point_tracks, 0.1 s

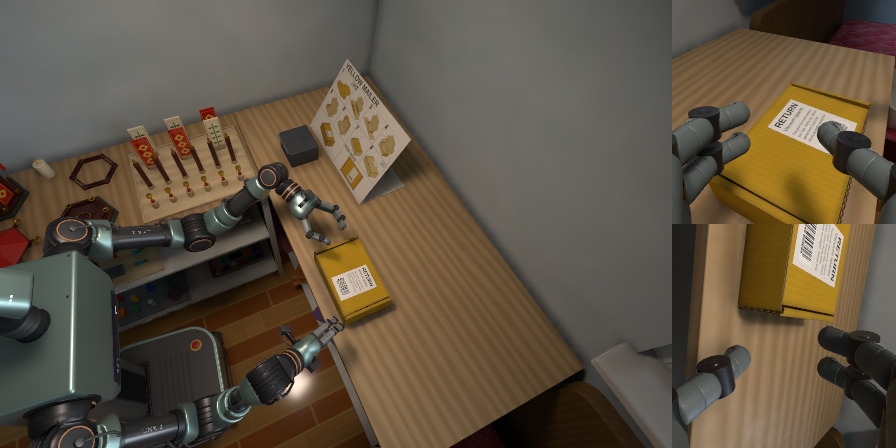R -12 284 951, 56 -17 81, 46 -75 -48, 45, tips 0 -31 145, 12 30 146, -12 30 146. L -7 23 1036, 73 69 0, -64 68 -37, 45, tips 0 31 145, 12 -31 147, -12 -31 147. Base. Camera 1082, 4 -50 -86
0: (301.5, 353.2, 0.854)
1: (324.9, 339.2, 0.967)
2: (336.2, 324.2, 0.936)
3: (0.000, -0.031, 0.145)
4: (0.012, 0.030, 0.146)
5: (-0.012, 0.030, 0.146)
10: (301.8, 202.1, 1.035)
11: (325.1, 239.0, 1.024)
12: (339.8, 223.4, 1.048)
13: (0.000, 0.031, 0.145)
14: (0.012, -0.031, 0.147)
15: (-0.012, -0.031, 0.147)
base: (0.000, 0.000, 0.000)

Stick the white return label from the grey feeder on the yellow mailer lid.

done
